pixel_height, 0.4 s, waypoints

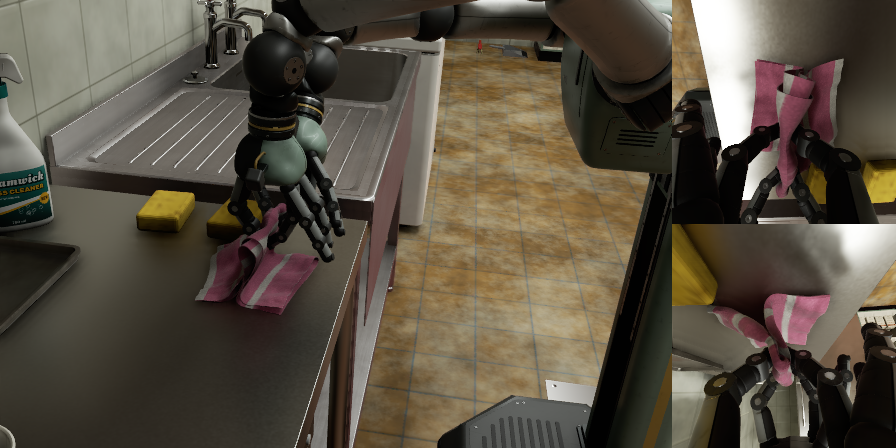R -61 450 917, -16 76 -63, 98 3 -21, 0, tips 0 -15 146, 23 84 142, 0 3 148, -23 84 142. L -75 447 848, -4 100 -1, -98 -4 22, 0, tips 0 13 145, 23 -89 140, 0 -5 147, -23 -78 145. Camera 529, 2 45 89, 100 -4 0

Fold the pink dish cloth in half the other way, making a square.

R281219073499500499499t500507498i500500500m500489495r500500501 L267240075500500499499t500488495i500499499m500518490r500500500
